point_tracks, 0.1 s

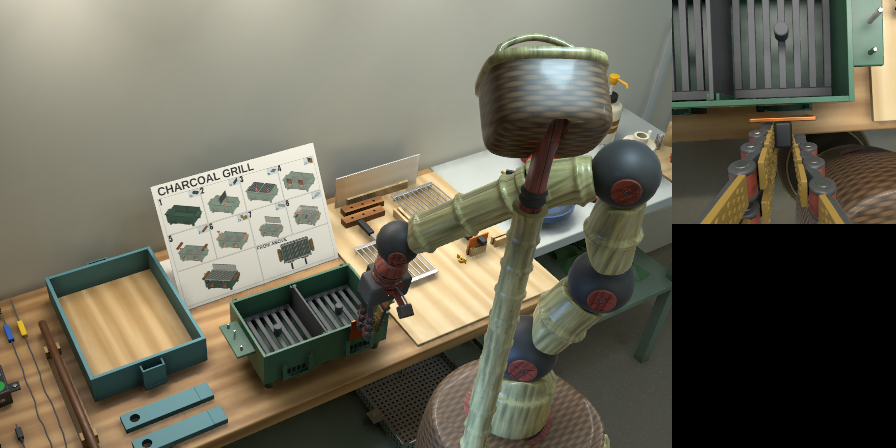R 73 213 1719, -15 64 75, 87 -27 40, 15. Base. Camera 2216, 5 -78 -62
0: (380.8, 291.7, 1.629)
1: (362.5, 327.9, 1.712)
2: (377.0, 322.5, 1.727)
base: (0.000, 0.000, 0.000)

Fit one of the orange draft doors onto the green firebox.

0: (379.5, 291.1, 1.636)
1: (364.5, 325.8, 1.722)
2: (372.8, 322.7, 1.730)
